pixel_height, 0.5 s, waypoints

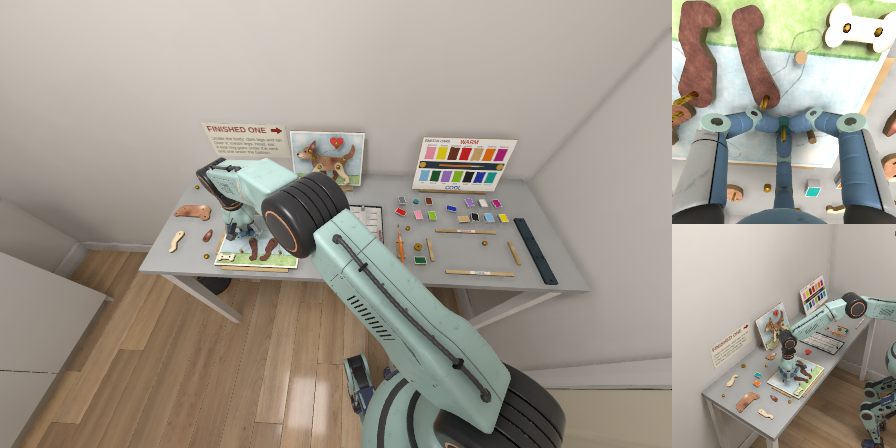R -290 647 426, 0 100 0, -89 0 46, 14, tips 0 -15 132, 13 7 133, -13 7 133. Base. Camera 665, 0 81 58, 100 0 0

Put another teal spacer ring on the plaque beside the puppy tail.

R249232019500500500511t500494500i505503500m495503500
